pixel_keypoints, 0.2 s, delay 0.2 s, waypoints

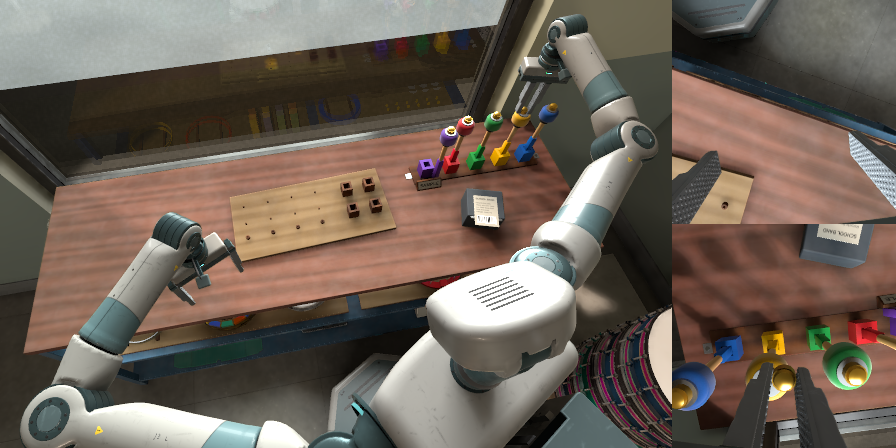R 585 -358 1216, 0 50 86, -100 -8 4, 22. L -303 148 981, 1 49 87, -78 55 -30, 128. Base. Camera 1176, -1 -49 -87

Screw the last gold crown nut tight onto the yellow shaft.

R706275511693323511686322510 L364557500353613500404561500 B500501500
